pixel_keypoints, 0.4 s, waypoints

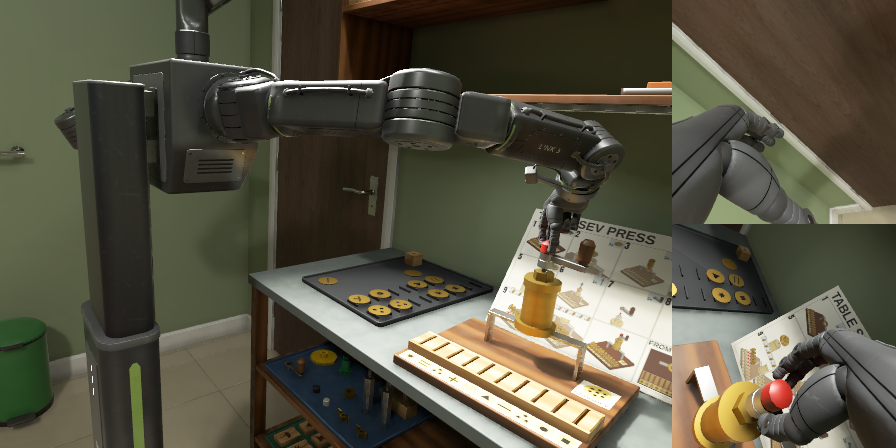R 387 38 814, -7 97 22, 26 -20 95, 33, tips 13 16 104, 20 62 106, 5 62 105, -9 34 52, -18 33 48. L -465 -342 1527, 11 85 52, -46 51 -73, 81, tips 13 10 103, 18 -89 104, 3 -90 105, -11 -90 102, -24 -88 86. Base. Camera 1304, 6 -97 -24

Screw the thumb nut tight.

R721429501717533503704521504t500500500i500500500m500500500r500499502l500500501 L354297501353357501373342501 B500500500
